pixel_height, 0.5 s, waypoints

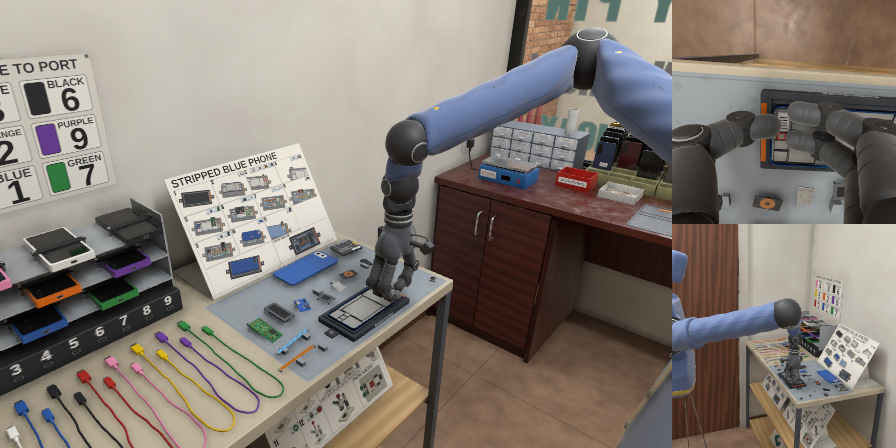R 130 608 922, 0 100 -1, -68 0 -73, 5, tips 0 -15 159, 15 13 160, -15 13 160. Base. Camera 636, 0 42 91, 100 1 0

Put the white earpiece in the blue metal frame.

R393294021499499499495t500504498i500497499m500497499
